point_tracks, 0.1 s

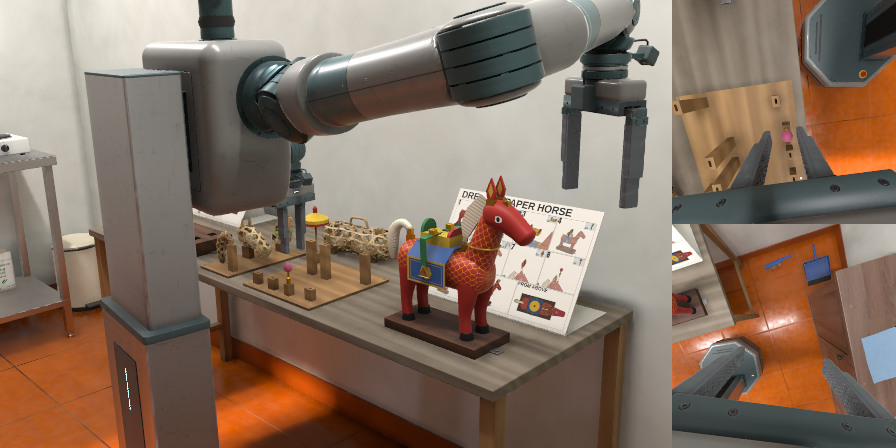R 395 -52 1112, 4 96 26, 31 24 -92, 128. L -113 60 1942, 3 96 26, -73 20 -65, 41. Base. Camera 1427, -4 -96 -26
0: (601.4, 108.8, 1.080)
1: (567.5, 179.7, 1.180)
2: (629.8, 199.1, 1.043)
10: (289.8, 201.4, 1.910)
11: (283.0, 248.2, 1.922)
12: (300.8, 243.2, 1.962)
base: (0.000, 0.000, 0.000)

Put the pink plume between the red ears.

0: (601.2, 108.7, 1.080)
1: (567.5, 179.7, 1.180)
2: (629.8, 198.9, 1.044)
10: (283.6, 205.7, 1.929)
11: (276.9, 252.1, 1.941)
12: (294.7, 246.9, 1.980)
